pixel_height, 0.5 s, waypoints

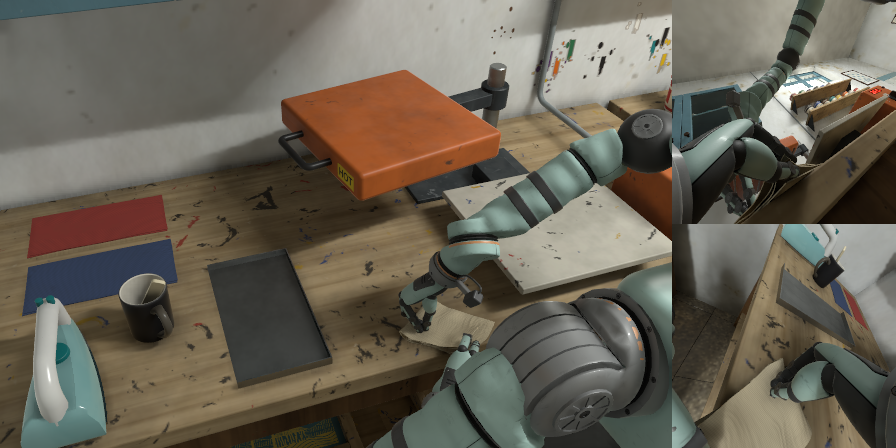R 142 813 759, 17 98 -4, -96 18 20, 0, tips 12 35 105, 18 43 106, 3 42 105. L 222 813 710, 38 31 87, -12 95 -29, 0, tips 12 -31 106, 17 -43 106, 3 -43 107. Camera 832, -1 61 79, 100 1 0

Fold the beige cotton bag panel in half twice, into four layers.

R421325017500500500500t502518494i499487495m501495498 L471346019500500500499t501485495i500510496m500507497
